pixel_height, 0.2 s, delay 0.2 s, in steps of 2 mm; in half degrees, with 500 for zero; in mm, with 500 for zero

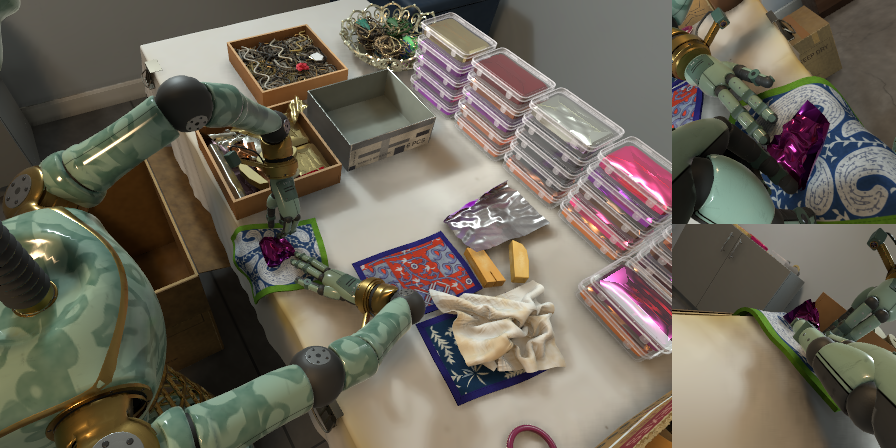R 15 762 404, -38 92 12, -64 -35 69, 25, tips 47 87 62, 22 121 81, 3 128 86. L -74 711 523, -28 96 -5, -63 -14 76, 7, tips 13 -25 104, 13 -53 105, 5 -37 63. Camera 1476, 5 79 61, 100 -6 0

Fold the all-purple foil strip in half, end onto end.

R317297363500501497497t499500500i500500500m501493506 L275229381500500501499t500500500i500502499m500500500
